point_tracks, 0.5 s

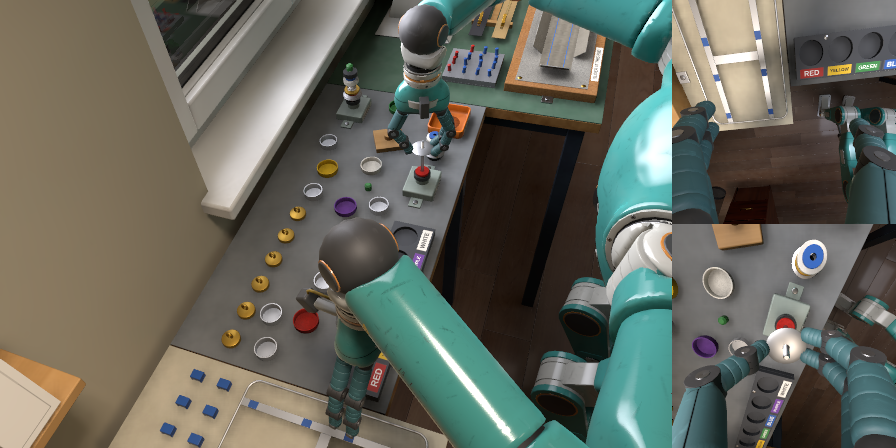R 154 -141 1042, 10 63 77, 99 -7 -8, 29, tips 0 -23 145, 12 24 146, -12 23 146. L 45 179 705, 11 63 77, 50 -70 51, 126, tips 0 75 145, 12 -74 147, -12 -74 147. Base. Camera 834, -11 -63 -77
0: (421.2, 91.0, 0.950)
1: (406.7, 145.8, 1.043)
2: (434.0, 143.7, 1.040)
3: (0.000, -0.023, 0.145)
4: (0.012, 0.024, 0.146)
5: (-0.012, 0.023, 0.146)
10: (365.7, 319.4, 0.613)
11: (398.6, 322.0, 0.742)
12: (342.6, 421.3, 0.668)
13: (0.000, 0.075, 0.145)
14: (0.012, -0.074, 0.147)
15: (-0.012, -0.074, 0.147)
base: (0.000, 0.000, 0.000)

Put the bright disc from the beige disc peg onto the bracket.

0: (421.2, 93.5, 0.954)
1: (410.9, 147.6, 1.047)
2: (429.9, 146.2, 1.044)
3: (0.000, -0.010, 0.141)
4: (0.012, 0.013, 0.143)
5: (-0.012, 0.014, 0.144)
